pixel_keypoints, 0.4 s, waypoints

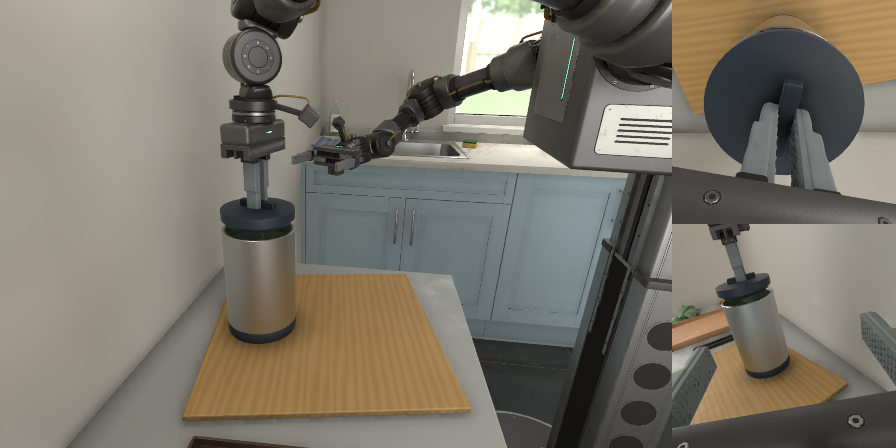R -45 -145 955, -49 29 -82, -87 -20 45, 110. L -125 -40 641, -3 94 35, -35 32 -88, 11. Camera 432, 3 -94 -34

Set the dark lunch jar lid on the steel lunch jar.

R504397500504413500458402500 L418363510417478519425474501
